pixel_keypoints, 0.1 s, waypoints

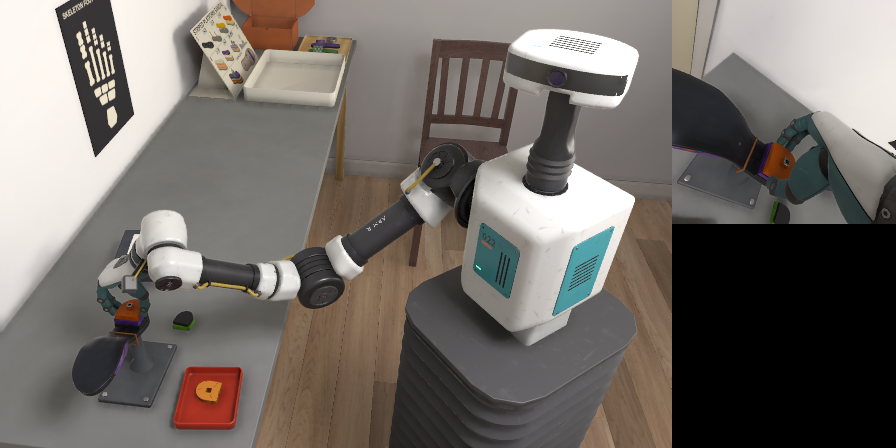R -405 165 1111, -1 78 63, -98 -14 15, 43, tips 15 17 124, 24 75 125, 6 75 125, -10 43 56, -22 41 51. Base. Camera 979, 2 -80 -60

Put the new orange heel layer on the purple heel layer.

R277542487310616487273607489t500494500i500508500m500507500r500500504l501497503 B500500500
